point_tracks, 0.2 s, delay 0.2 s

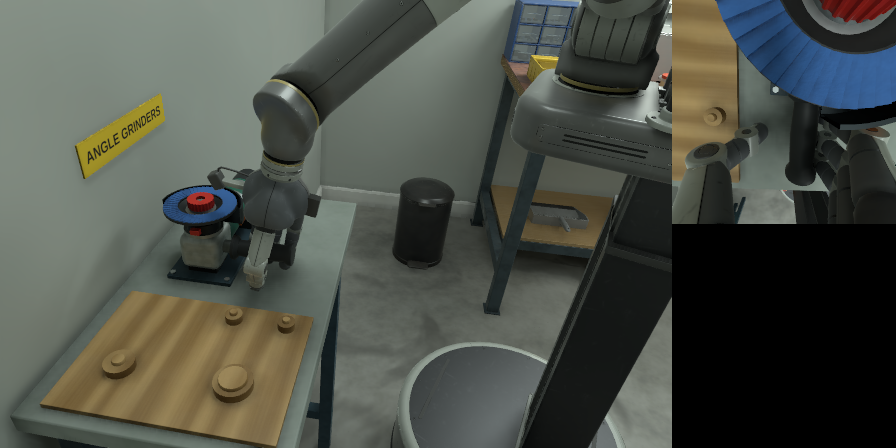R -118 67 772, -23 80 55, 16 -53 84, 45, tips 0 -34 176, 30 39 179, 0 35 179, -30 32 178. Camera 512, 4 -84 -53
0: (273.9, 203.1, 0.706)
1: (256.7, 276.2, 0.745)
2: (268.1, 252.4, 0.799)
3: (0.000, -0.034, 0.176)
4: (0.030, 0.039, 0.179)
5: (0.000, 0.035, 0.179)
6: (-0.030, 0.032, 0.178)

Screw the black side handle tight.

0: (274.3, 197.0, 0.706)
1: (260.6, 265.5, 0.761)
2: (270.8, 240.1, 0.808)
4: (0.030, 0.031, 0.178)
5: (0.000, 0.032, 0.178)
